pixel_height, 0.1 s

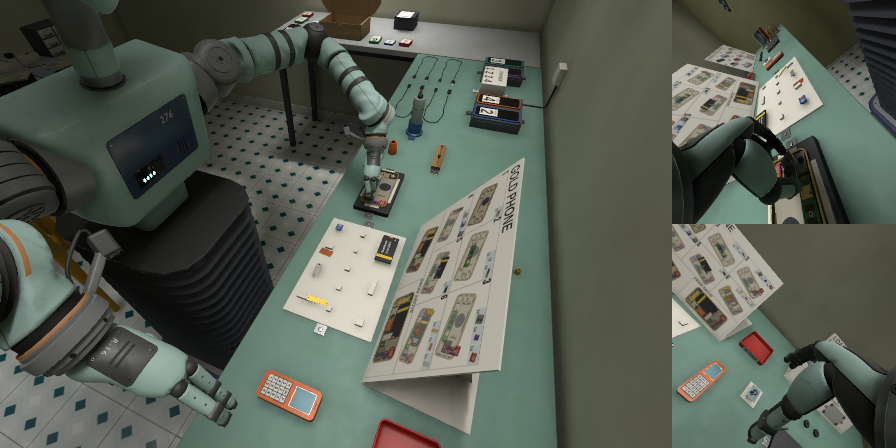R -164 361 100, 0 100 0, 93 0 -38, 81, tips 13 -10 103, 18 89 104, 3 90 105. L 76 589 658, 0 100 0, 5 0 100, 8, tips 14 -24 91, 15 -52 92, 6 -38 53. Base. Camera 629, -2 74 68, 100 2 0

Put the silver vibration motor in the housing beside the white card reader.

R186387268 L371182039500463500492t501493497i501506498m500500500 B500500500
